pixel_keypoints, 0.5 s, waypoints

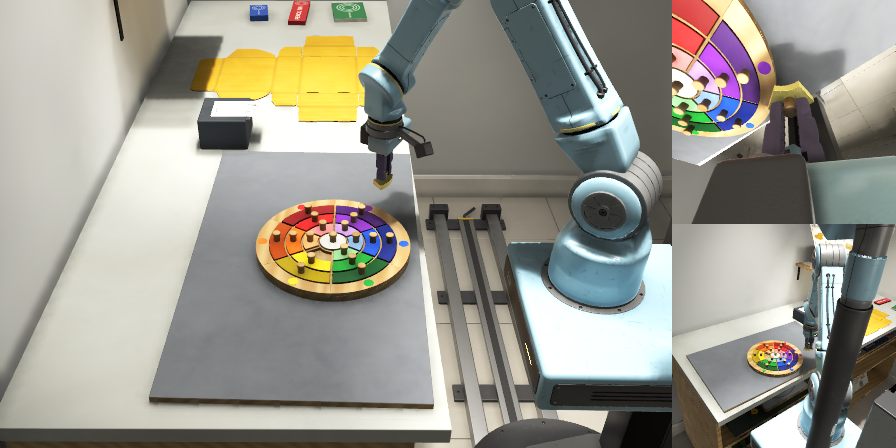R 89 -99 1423, 0 81 59, 49 -51 71, 12. Base. Camera 859, 0 -81 -58

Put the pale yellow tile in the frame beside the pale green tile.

R507376440501463450511462435 B500500500
